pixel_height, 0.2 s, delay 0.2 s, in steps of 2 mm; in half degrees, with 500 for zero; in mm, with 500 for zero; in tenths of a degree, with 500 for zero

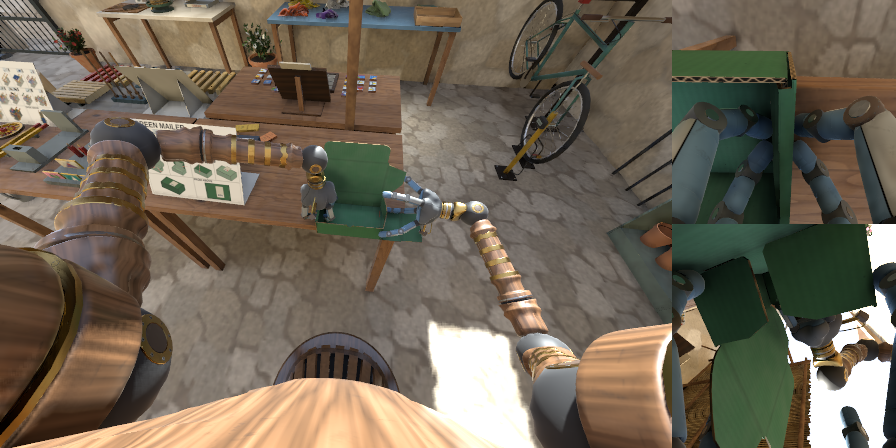R 187 633 521, -96 13 26, -23 -88 -41, 195, tips 0 -107 179, 114 0 177, 0 113 177, -114 0 177. L -61 716 541, 2 100 7, -78 5 -62, 27, tips 0 24 172, 23 -4 172, 4 -23 172, -19 2 171. Base. Camera 1542, 0 83 56, 100 0 0

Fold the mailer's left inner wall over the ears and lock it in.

R387203452497500499500t500486494i499499500m500500500r500500500 L318212412500500501504t500501500i502501499m499499500r497501500 B500500500
